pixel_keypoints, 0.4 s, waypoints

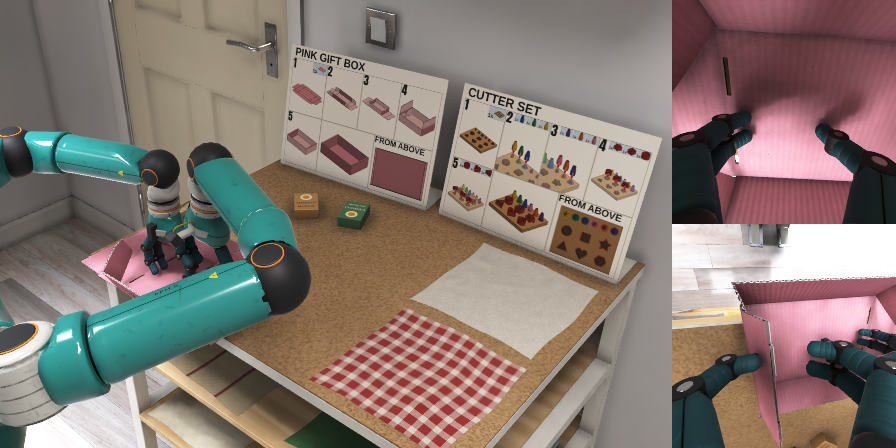R -232 88 1350, -14 77 62, -75 -49 44, 44, tips 0 -31 129, 12 30 130, -12 30 131. L -321 99 1504, -1 85 53, 77 34 -54, 69, tips 0 44 144, 12 -43 145, -12 -43 145. Base. Camera 897, 0 -85 -53

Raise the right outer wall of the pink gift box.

R389501486393590491370561487t500503499i500500500m500500500 L332506506355595504323569506t500504501i500500501m500502502 B500500500
